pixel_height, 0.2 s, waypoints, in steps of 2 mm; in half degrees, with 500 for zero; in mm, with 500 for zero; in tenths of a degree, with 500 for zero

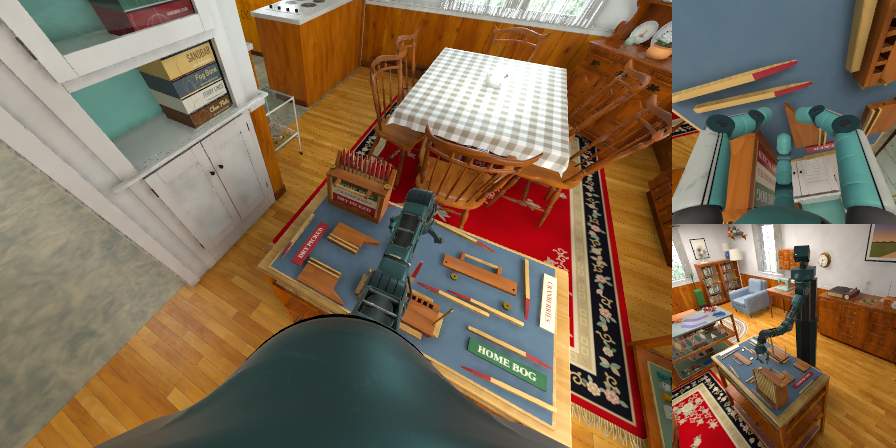R 224 702 462, -27 95 13, -93 -22 -29, 32, tips 0 -24 153, 21 12 152, -21 12 153. Base. Camera 1679, 0 81 59, 100 0 0

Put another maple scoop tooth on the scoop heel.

R404241474492480476501t500500500i500500500m500500500 B500500500
